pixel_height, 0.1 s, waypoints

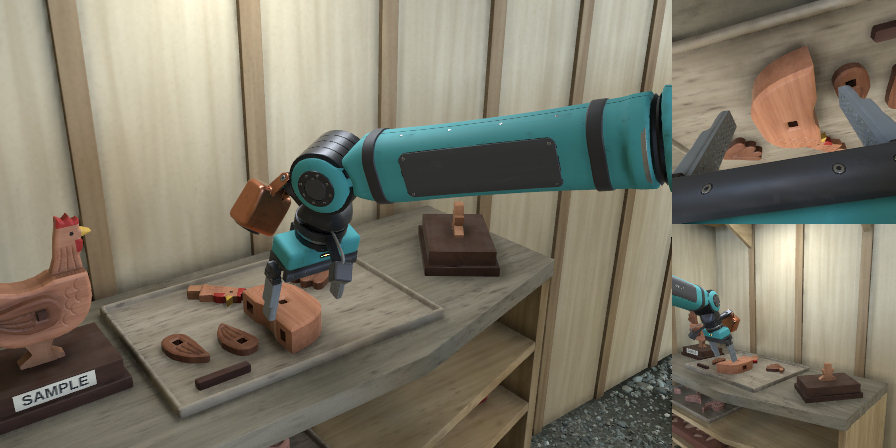R -50 488 898, -19 94 28, -83 0 -55, 100. Camera 565, 0 38 92, 100 1 0

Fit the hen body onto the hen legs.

R304303068500501500500
